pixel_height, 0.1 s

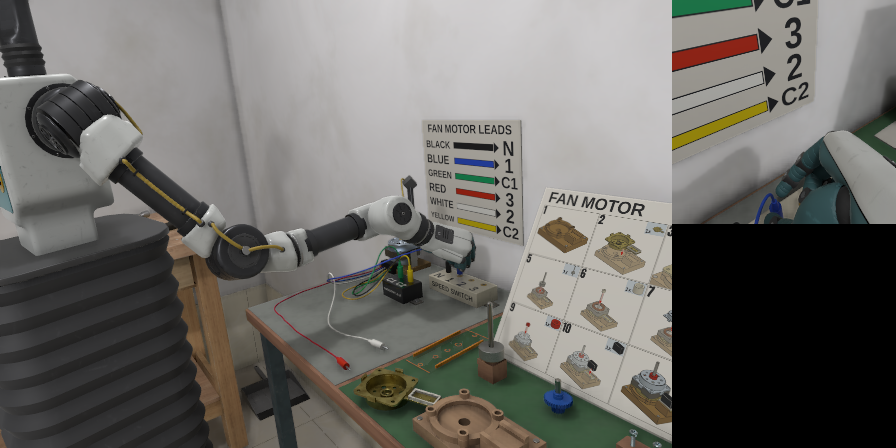R 226 401 1066, 22 77 60, 94 0 -34, 7, tips 15 31 124, 16 63 125, 6 44 71, -10 40 65, -22 40 59. Base. Camera 480, -3 26 96, 99 12 0

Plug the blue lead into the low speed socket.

R458257078500500500499t500502500i500498500m500500502r500500501l500500500 B500500500
